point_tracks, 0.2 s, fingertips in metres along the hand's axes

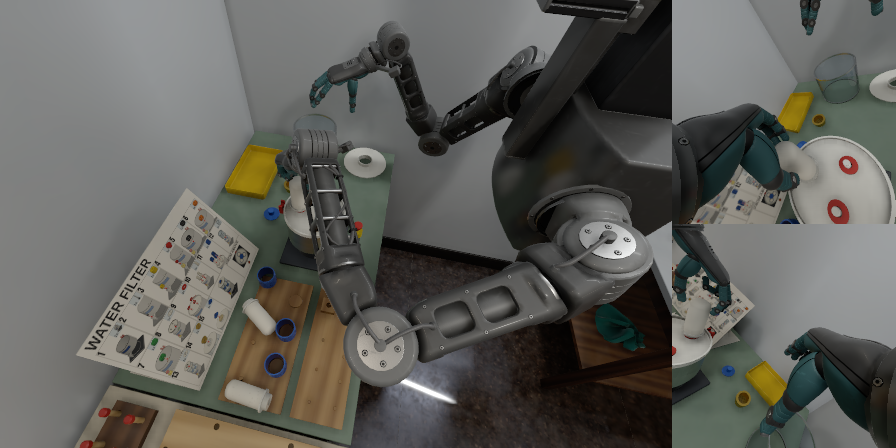R -7 -341 871, -28 58 76, -95 -3 -33, 96, tips 15 -12 123, 21 106 124, 4 106 125, -13 107 122. L -96 -104 773, -3 57 82, 60 67 -45, 51, tips 15 -14 124, 24 -79 125, 6 -80 125, -10 -40 66. Base. Camera 1638, 3 -57 -82
0: (345.4, 64.0, 0.779)
1: (351.2, 108.0, 0.890)
2: (313.1, 101.6, 0.852)
3 thumb: (0.015, -0.012, 0.123)
4 index: (0.021, 0.106, 0.124)
5 middle: (0.004, 0.106, 0.125)
6 ring: (-0.013, 0.107, 0.122)
10: (293.5, 145.5, 0.675)
11: (305.1, 190.8, 0.758)
12: (290.2, 174.1, 0.789)
13 thumb: (0.015, -0.014, 0.124)
14 index: (0.024, -0.079, 0.125)
15 middle: (0.006, -0.080, 0.125)
16 ring: (-0.010, -0.040, 0.066)
base: (0.000, 0.000, 0.000)

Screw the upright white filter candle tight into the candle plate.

0: (345.3, 63.9, 0.779)
1: (351.1, 107.9, 0.889)
2: (312.9, 101.5, 0.852)
10: (293.6, 145.2, 0.675)
11: (307.5, 186.3, 0.766)
12: (287.2, 177.6, 0.781)
13 thumb: (0.015, -0.019, 0.124)
14 index: (0.024, -0.074, 0.125)
15 middle: (0.006, -0.075, 0.125)
